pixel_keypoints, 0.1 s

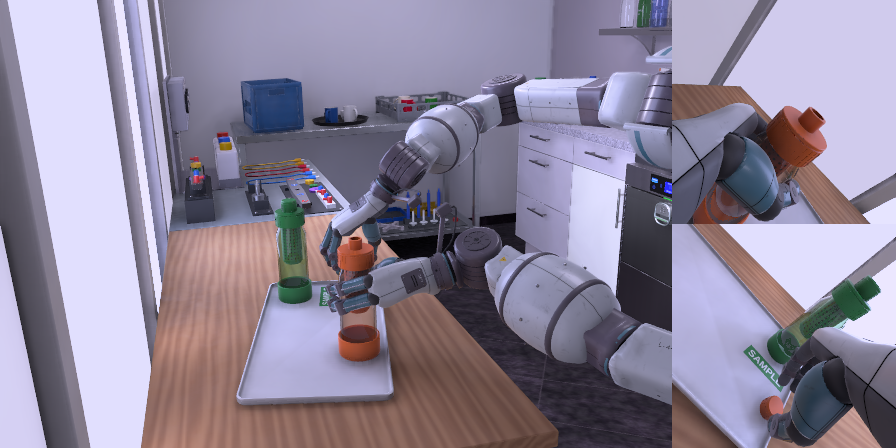R 38 90 1458, 1 88 47, -99 9 -14, 43, tips 21 26 153, 30 89 155, 6 89 155. L 12 116 1171, -75 18 63, 56 -31 76, 23, tips 27 -37 150, 30 -80 152, 6 -81 153. Camera 576, -5 -96 -29

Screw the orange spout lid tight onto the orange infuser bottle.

R514491507526558507502562506t500500500i500499500 L559582499510590495501599504t504475492i500517495m500505497
